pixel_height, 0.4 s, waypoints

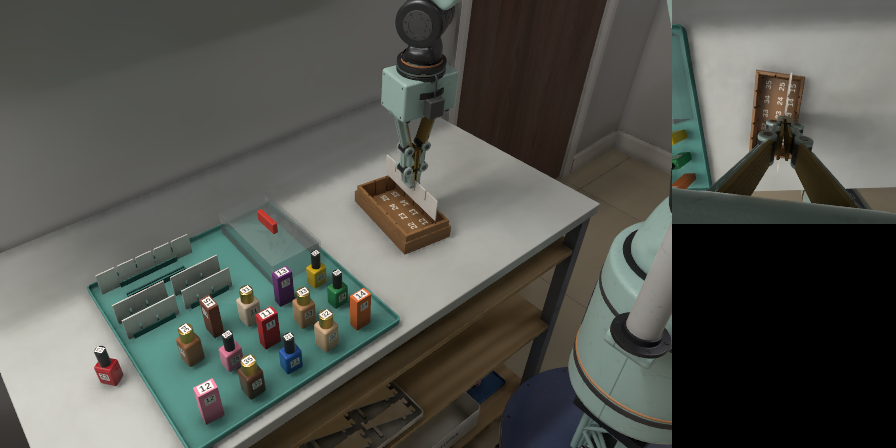R 143 719 1013, -1 100 2, 88 0 47, 1. Base. Camera 827, -1 64 77, 100 2 0

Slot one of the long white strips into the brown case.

R411177101500500500499 B500500500
